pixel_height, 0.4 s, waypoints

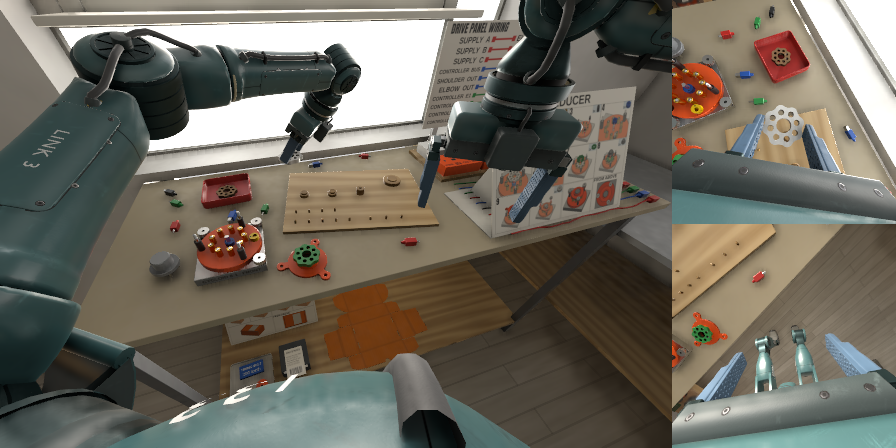R 181 206 260, 0 100 0, 97 0 -26, 110. L -104 268 539, -53 83 20, 34 0 94, 54. Base. Camera 425, 0 68 73, 100 0 0

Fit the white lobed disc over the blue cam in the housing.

R469203219 L275159160500408501490 B500500500
